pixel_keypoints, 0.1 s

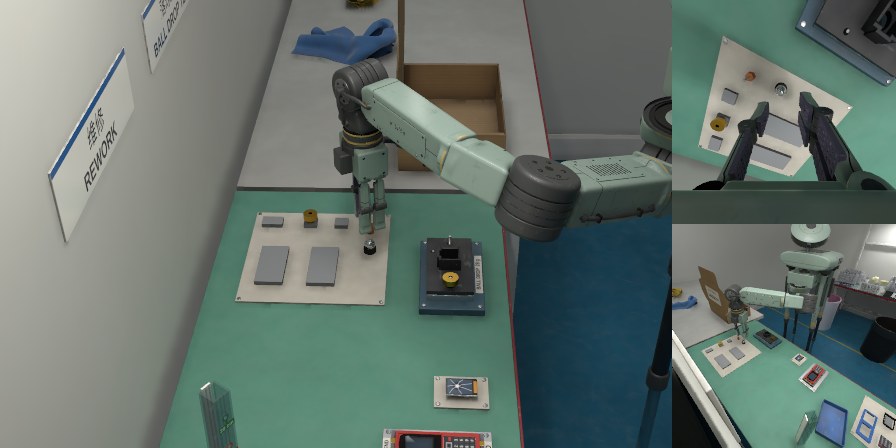R 51 -17 1683, 5 81 58, 38 53 -76, 38. Base. Camera 1059, -4 -81 -58

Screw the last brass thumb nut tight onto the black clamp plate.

R500378523493457520514478524 B500500500
